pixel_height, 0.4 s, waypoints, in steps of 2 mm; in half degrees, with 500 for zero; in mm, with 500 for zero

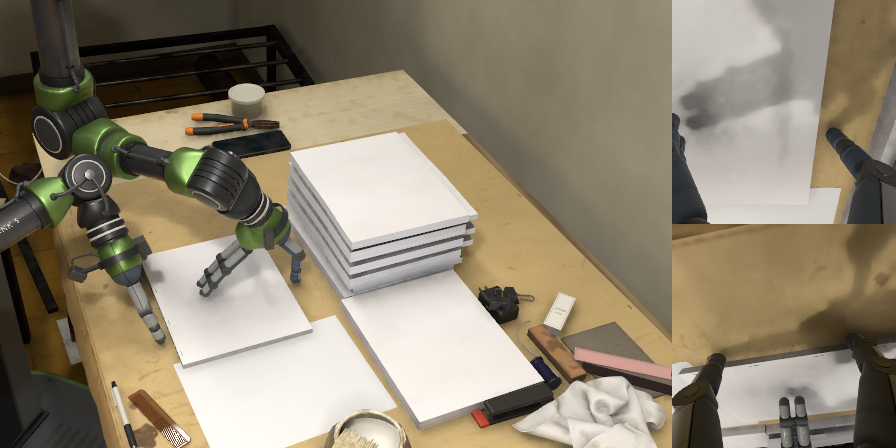R -267 972 1038, 28 95 12, -34 -2 94, 126, tips 0 -75 146, 12 74 147, -12 103 128. L -85 976 1105, 0 100 0, 94 0 33, 126, tips 0 56 146, 12 -103 128, -12 -103 128. Camera 1754, 2 61 79, 100 -4 0

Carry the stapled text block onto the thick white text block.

R149303390m500500500 L263281388t500500500i500500500m500500500
